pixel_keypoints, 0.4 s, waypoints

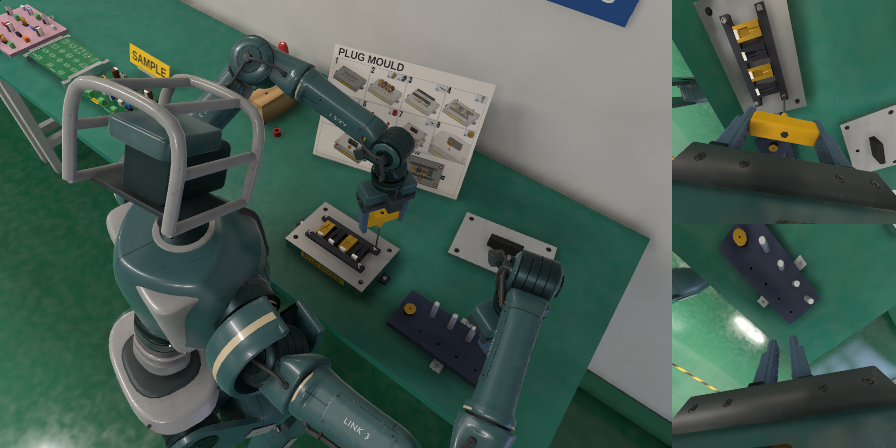R 269 202 816, -3 62 78, 93 -27 24, 16. L 97 -7 1009, -3 62 79, 92 -29 26, 75. Base. Camera 944, 2 -61 -79

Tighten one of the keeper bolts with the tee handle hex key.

R675622500 L549440506561488504526505508
